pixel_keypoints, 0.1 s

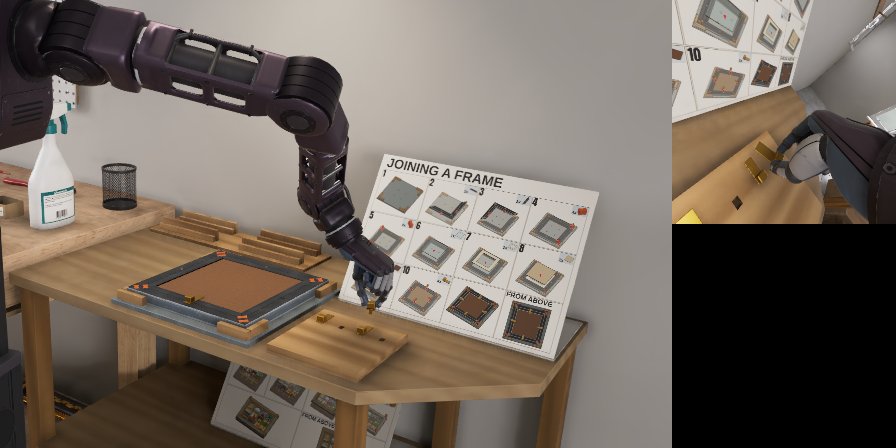R 61 130 1351, -6 95 29, 97 13 -23, 3, tips 13 28 104, 14 50 105, 6 37 54, -8 33 49, -18 33 44. Base. Camera 585, 6 -95 -29

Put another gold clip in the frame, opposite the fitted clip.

R524502524514600521525600526t501510497i501490496m500500499r499501499l500501499 B500500500
